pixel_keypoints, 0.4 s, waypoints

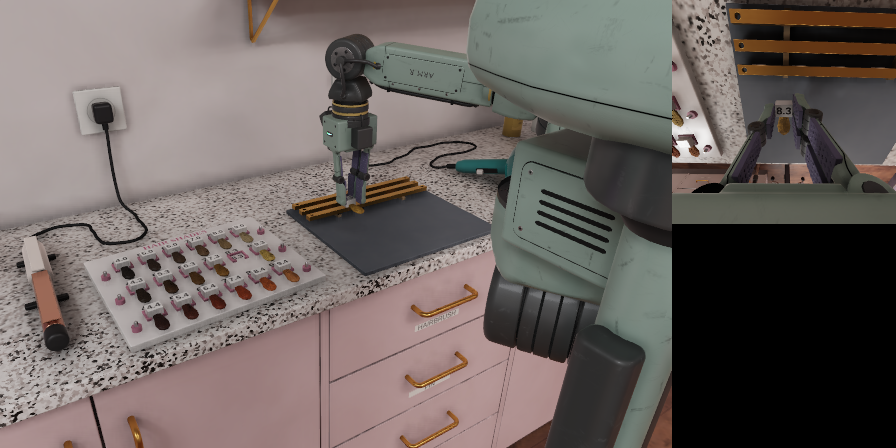R 24 -58 1010, 0 89 45, 84 -24 49, 21. Base. Camera 476, 1 -89 -45

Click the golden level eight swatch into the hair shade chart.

R440382414435486420451479417 B500500500
